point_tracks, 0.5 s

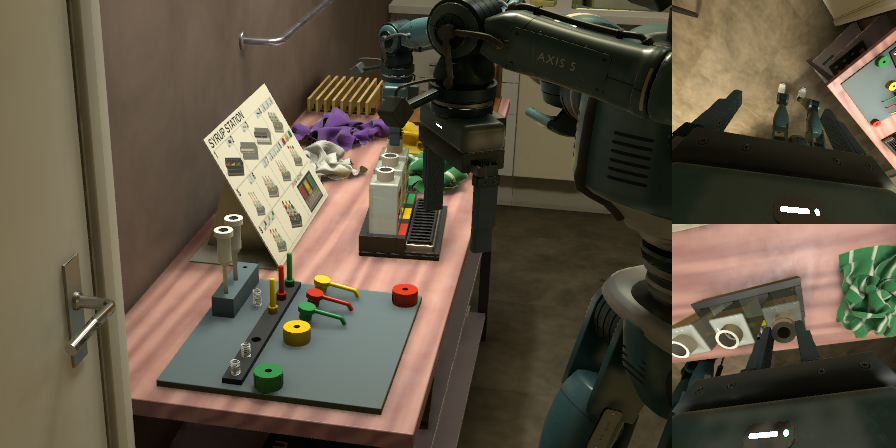R 123 -180 2250, 0 92 39, 15 -38 91, 31. L 128 -5 1165, 0 92 39, -33 -37 87, 110. Base. Camera 884, 0 -92 -39
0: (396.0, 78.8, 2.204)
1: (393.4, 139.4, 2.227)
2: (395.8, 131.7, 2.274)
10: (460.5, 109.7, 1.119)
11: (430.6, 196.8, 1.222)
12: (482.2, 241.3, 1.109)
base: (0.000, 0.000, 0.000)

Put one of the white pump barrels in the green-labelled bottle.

0: (396.1, 79.3, 2.204)
1: (393.1, 140.9, 2.222)
2: (396.1, 131.3, 2.280)
10: (460.4, 109.6, 1.119)
11: (430.6, 196.8, 1.222)
12: (482.1, 241.1, 1.109)
